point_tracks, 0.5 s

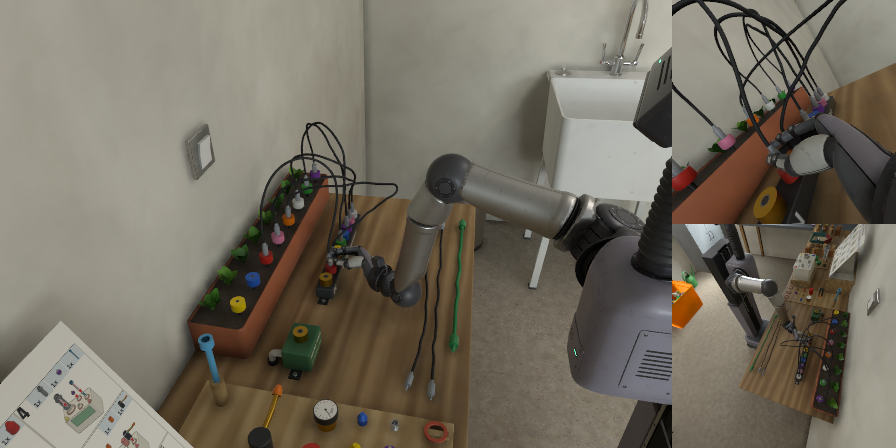R -9 80 1209, -98 1 20, 15 -59 79, 6, tips 14 30 105, 21 48 106, 5 49 106, -8 36 47. Base. Camera 808, -5 -83 -56
0: (381.8, 256.9, 1.186)
1: (330.4, 260.4, 1.199)
2: (332.1, 253.4, 1.219)
3: (0.014, 0.030, 0.105)
4: (0.021, 0.048, 0.106)
5: (0.005, 0.049, 0.106)
6: (-0.008, 0.036, 0.047)
base: (0.000, 0.000, 0.000)

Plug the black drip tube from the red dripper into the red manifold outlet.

0: (381.9, 261.8, 1.189)
1: (330.9, 265.1, 1.205)
2: (332.2, 259.6, 1.221)
3: (0.015, 0.054, 0.095)
4: (0.018, 0.035, 0.101)
5: (0.004, 0.037, 0.101)
